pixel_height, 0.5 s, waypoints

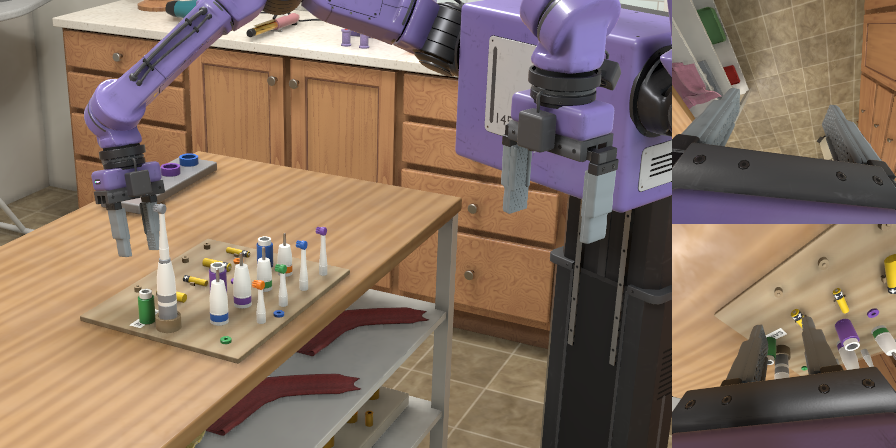R -300 654 1536, 16 95 -25, 79 3 61, 40. L 224 408 1043, 0 100 0, 62 0 -79, 94. Base. Camera 742, 0 37 93, 100 0 0

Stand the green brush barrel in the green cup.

R142271086494511492500 L552213334500500500500 B500500500
